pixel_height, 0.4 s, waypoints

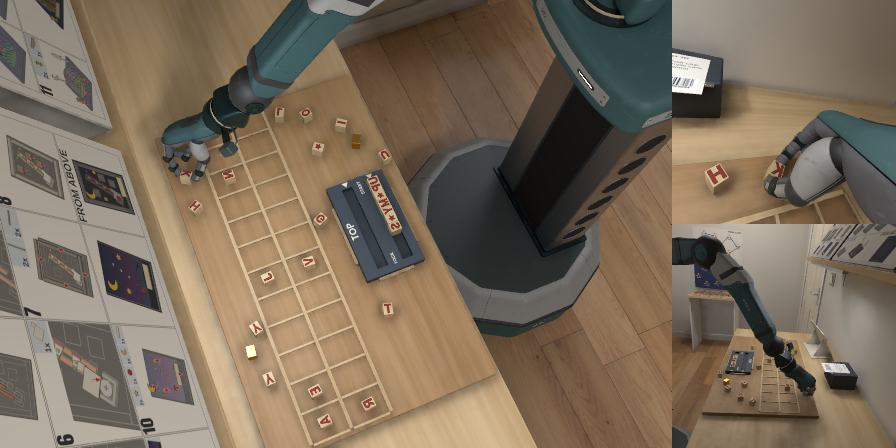R -247 1166 594, -10 93 -35, -96 0 27, 9, tips 15 29 124, 16 62 126, 6 44 71. Base. Camera 1206, 2 92 39, 100 -2 0

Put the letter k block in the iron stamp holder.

R191167067493506502498t500503500i500498500m500500500 B500500500
